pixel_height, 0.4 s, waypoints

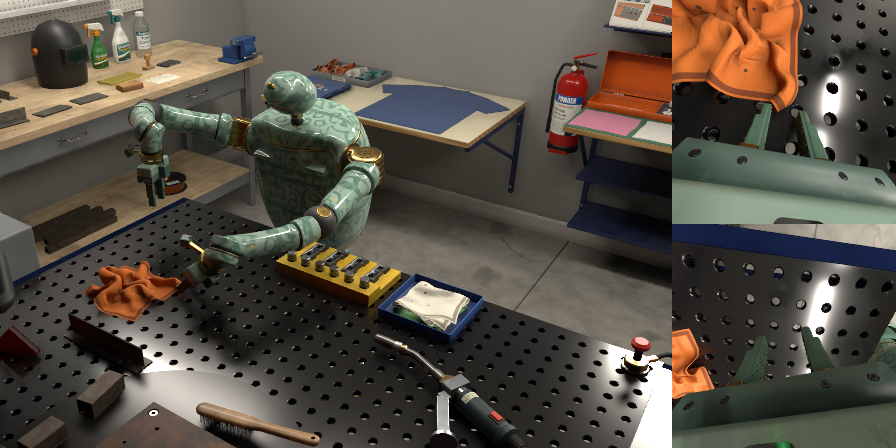R -524 910 1877, 0 100 0, 25 0 97, 44. L -381 1005 1555, -57 72 39, 56 0 83, 32. Base. Camera 1026, 0 47 88, 100 -1 0

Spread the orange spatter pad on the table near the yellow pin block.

R156197116 L186284022500500500500 B500500500
